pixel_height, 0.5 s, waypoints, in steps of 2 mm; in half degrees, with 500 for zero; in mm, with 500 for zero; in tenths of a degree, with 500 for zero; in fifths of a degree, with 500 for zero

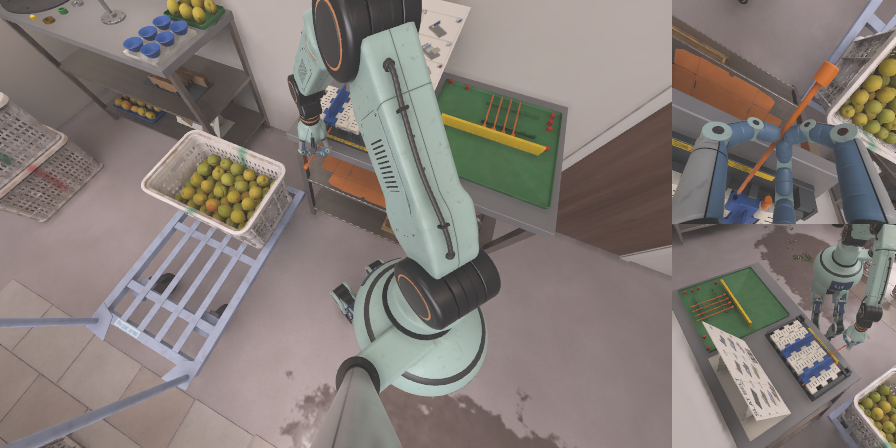R -75 652 551, 1 100 1, -91 0 42, 4, tips 0 -13 132, 7 5 132, -7 4 132. Base. Head -34 68. Camera 1481, 0 92 38, 100 0 0

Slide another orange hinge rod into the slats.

R316147414500499500496t500504498i496498497m504498497 B500500500 E501500
